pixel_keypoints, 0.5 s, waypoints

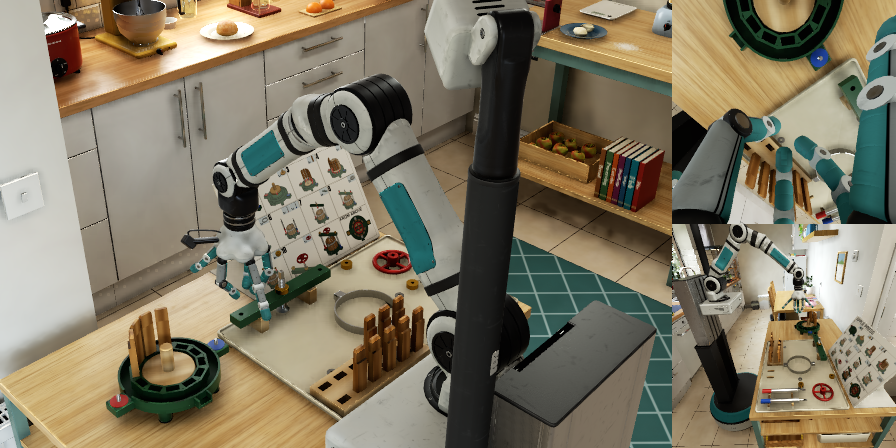R -182 127 1734, -1 85 52, 71 -36 60, 22, tips 0 -19 146, 110 -35 132, 11 16 147, -11 15 146, -113 -37 129. Base. Camera 1251, 0 -85 -52

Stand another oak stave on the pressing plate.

R479544490469620499491623481t500499500i504499496m500500500r499500500l500500500 B500500500
